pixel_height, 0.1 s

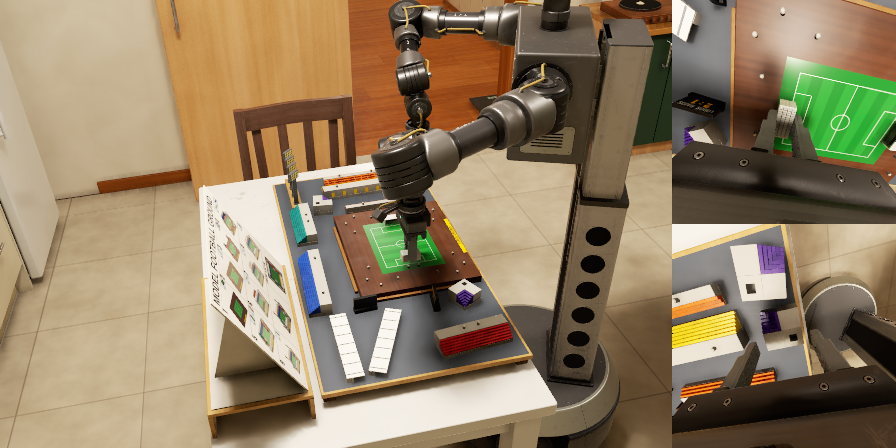R 184 998 1757, 0 100 0, 98 0 18, 70. L 125 989 1335, 0 100 0, -17 0 98, 20. Base. Camera 1090, -3 56 83, 100 6 0

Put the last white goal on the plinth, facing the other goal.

R416168092 L412253093500497500481 B500500500
